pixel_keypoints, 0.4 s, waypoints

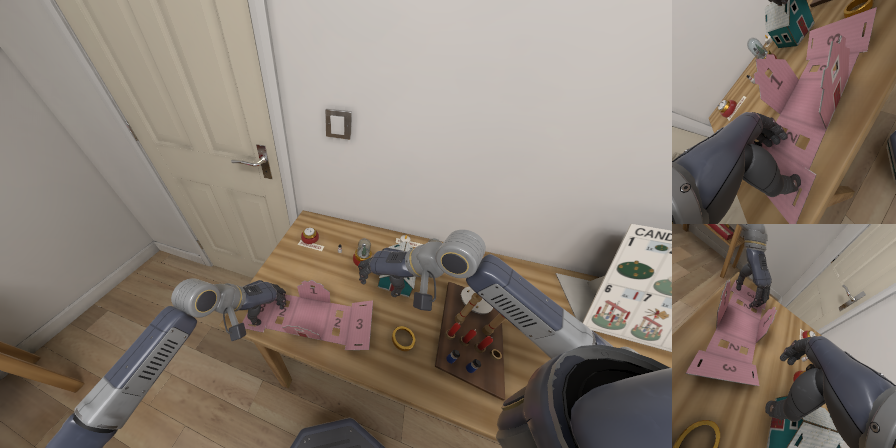R 113 159 579, -1 68 73, -86 -38 34, 67, tips 15 7 125, 24 88 126, 6 90 126, -10 40 66, -21 39 60. L -191 256 645, 0 74 67, -72 47 -51, 58, tips 14 -11 124, 20 -84 125, 4 -84 125, -12 -87 122, -27 -88 110. Base. Camera 1439, 0 -74 -67

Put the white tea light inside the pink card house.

R564503574567552575543536562t500515499i500493500m500491499r500501498l500500498 L425601514420650506447620514t501501501i501498500m500499500r500500500l500500499 B500500500
